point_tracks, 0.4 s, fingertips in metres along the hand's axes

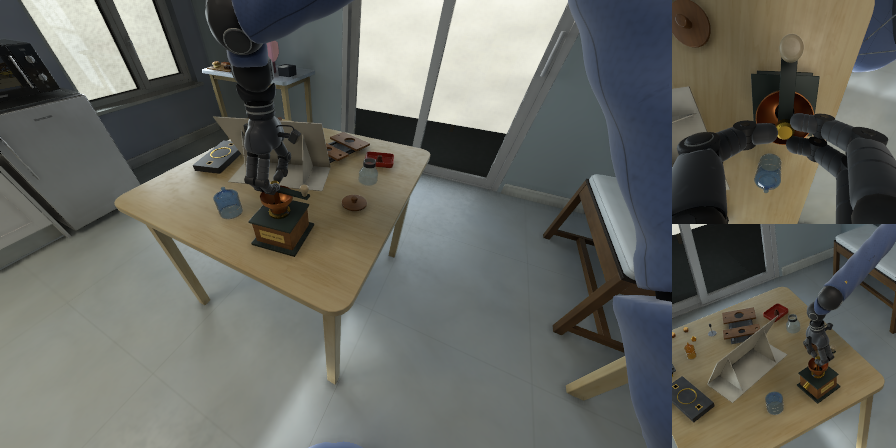R -161 -101 662, -1 74 67, -36 63 -69, 12, tips 0 -19 158, 15 17 160, -15 14 160. Base. Camera 554, 0 -74 -68
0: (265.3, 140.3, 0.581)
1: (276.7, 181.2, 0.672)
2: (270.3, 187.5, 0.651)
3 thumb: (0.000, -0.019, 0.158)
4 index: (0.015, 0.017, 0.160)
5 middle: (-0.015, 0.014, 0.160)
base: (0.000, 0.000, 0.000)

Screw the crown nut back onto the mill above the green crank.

0: (266.3, 141.0, 0.580)
1: (278.0, 184.0, 0.664)
2: (270.5, 185.6, 0.659)
3 thumb: (0.000, -0.012, 0.154)
4 index: (0.015, 0.008, 0.156)
5 middle: (-0.015, 0.008, 0.157)
